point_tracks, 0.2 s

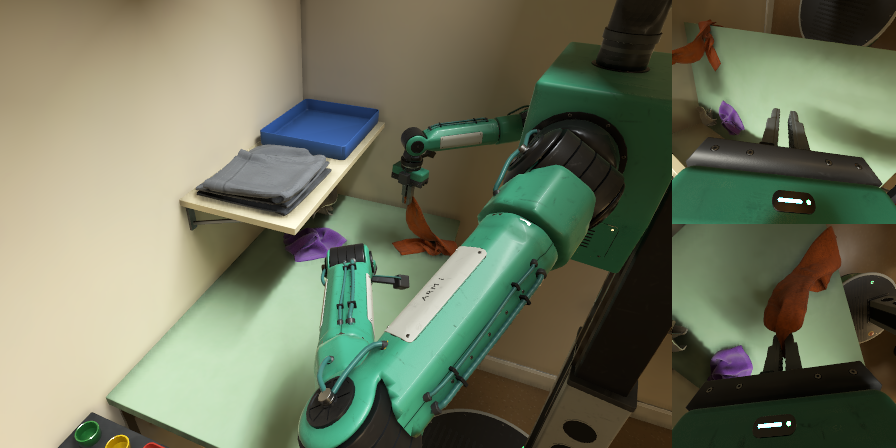R 236 -80 1454, -2 82 57, 76 38 -52, 5. L 60 169 967, 17 46 87, -33 86 -39, 13. Base. Camera 953, 2 -83 -56
0: (410.0, 166.4, 1.385)
1: (402.7, 197.5, 1.460)
2: (409.1, 200.1, 1.447)
10: (355.0, 280.8, 0.862)
11: (359.9, 306.4, 0.961)
12: (364.5, 292.3, 0.974)
base: (0.000, 0.000, 0.000)

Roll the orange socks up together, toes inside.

0: (410.0, 166.4, 1.386)
1: (402.7, 197.4, 1.460)
2: (409.2, 200.1, 1.447)
10: (354.9, 280.9, 0.862)
11: (359.8, 306.5, 0.961)
12: (364.4, 292.4, 0.974)
